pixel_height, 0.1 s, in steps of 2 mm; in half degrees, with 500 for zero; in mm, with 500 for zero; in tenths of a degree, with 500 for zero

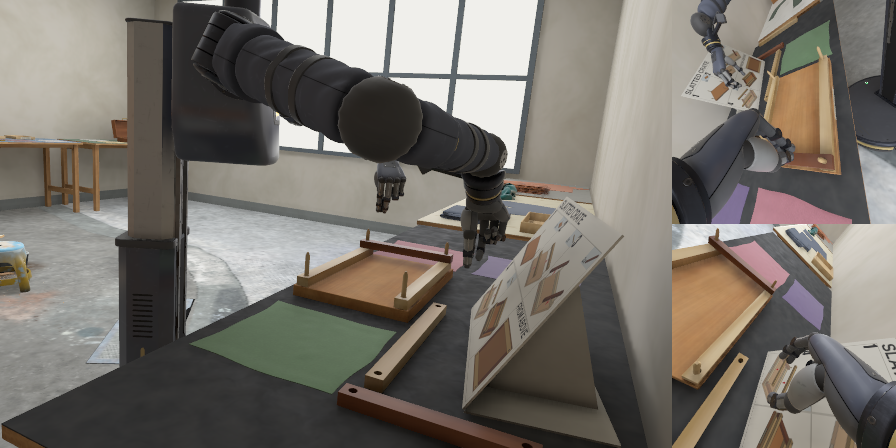R 275 217 906, 0 100 0, 44 0 90, 56, tips 15 12 125, 23 82 126, 6 83 125, -10 40 66, -21 39 60. L 138 197 1313, 0 100 0, -6 0 100, 0, tips 15 -39 125, 23 -48 125, 6 -50 126, -10 -41 66, -21 -39 60. Base. Camera 1160, 1 19 98, 100 -8 0

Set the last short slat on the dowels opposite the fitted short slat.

R470256471500500500501t500499500i500501500m500501500r500501499l499500500 L380207481t501492497i500501499m500503498r500500497l501500497 B495500500
